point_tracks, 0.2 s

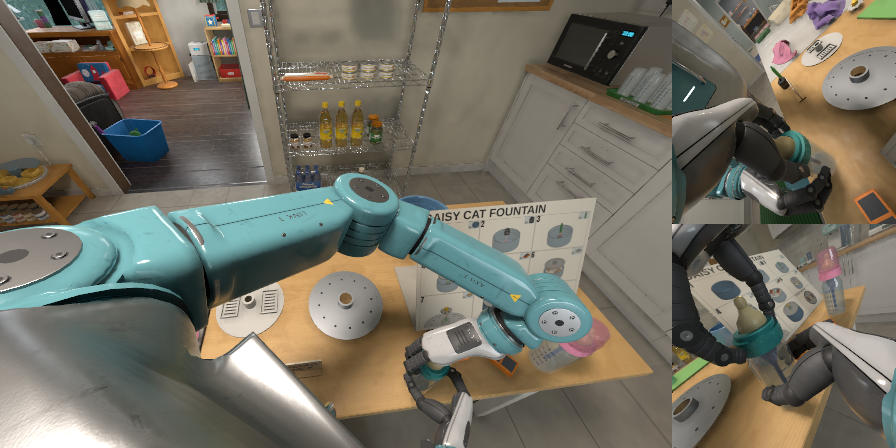R 180 302 528, -35 -28 89, 92 -27 28, 50, tips 16 12 124, 21 77 125, 5 78 125. L 175 249 476, -1 71 71, 98 -13 14, 56, tips 20 -9 125, 24 -81 125, 5 -79 125. Base. Head 40 45. Camera 643, 0 -71 -71
0: (471.6, 429.9, 0.421)
1: (408.8, 378.9, 0.518)
2: (437.3, 364.2, 0.538)
3: (0.016, 0.012, 0.124)
4: (0.021, 0.077, 0.125)
5: (0.005, 0.078, 0.125)
10: (451.5, 332.2, 0.391)
11: (449.3, 354.7, 0.481)
12: (410.7, 363.3, 0.470)
13: (0.020, -0.009, 0.125)
14: (0.024, -0.081, 0.125)
15: (0.005, -0.079, 0.125)
base: (0.000, 0.000, 0.000)
head: (0.701, 0.788)

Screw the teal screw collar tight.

0: (471.6, 429.7, 0.421)
1: (411.7, 377.3, 0.521)
2: (434.1, 365.6, 0.536)
3: (0.018, 0.050, 0.114)
4: (0.019, 0.055, 0.120)
5: (0.005, 0.065, 0.123)
10: (451.5, 332.2, 0.391)
11: (452.2, 354.1, 0.482)
12: (407.6, 364.0, 0.470)
13: (0.017, -0.003, 0.125)
14: (0.024, -0.088, 0.125)
15: (0.006, -0.087, 0.125)
